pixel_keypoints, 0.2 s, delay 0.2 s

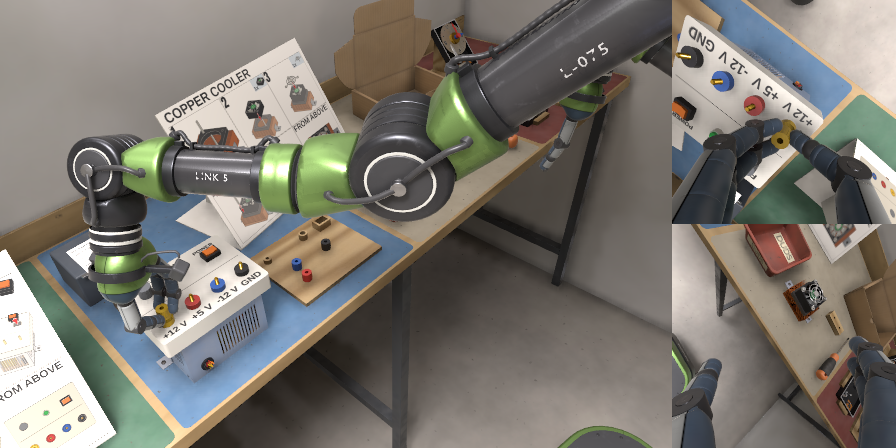R 376 -180 1028, -39 41 83, -25 -91 33, 126, tips 0 -75 146, 12 74 147, -12 74 147. L -250 124 766, 13 61 78, -23 79 -57, 6, tips 0 13 145, 12 -10 147, -12 -11 146. Base. Camera 703, -7 -78 -63

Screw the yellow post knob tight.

R741301500i500500500m500500500 L278541526317629511330622491t500487495i500510496m500508496 B500500500
